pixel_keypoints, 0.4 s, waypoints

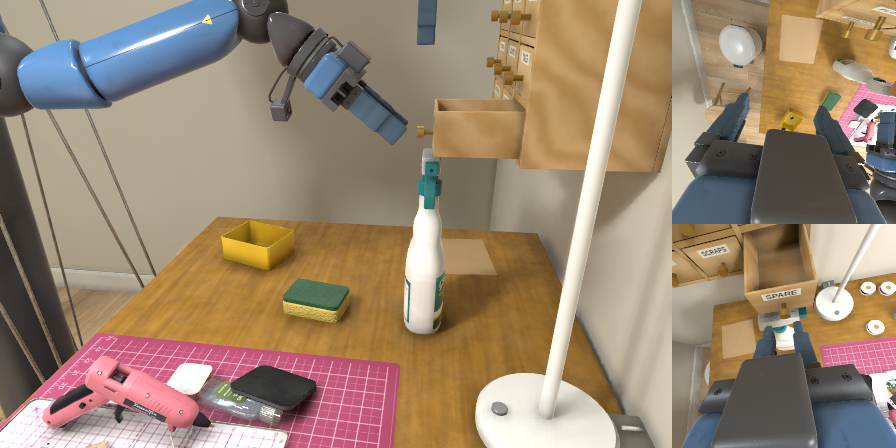R 76 -126 622, 77 62 14, -16 41 -90, 28. L 157 -328 829, 3 91 40, -18 40 -90, 94. Camera 442, -2 -91 -40

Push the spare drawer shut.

R535265479604352478606365477 L592120500
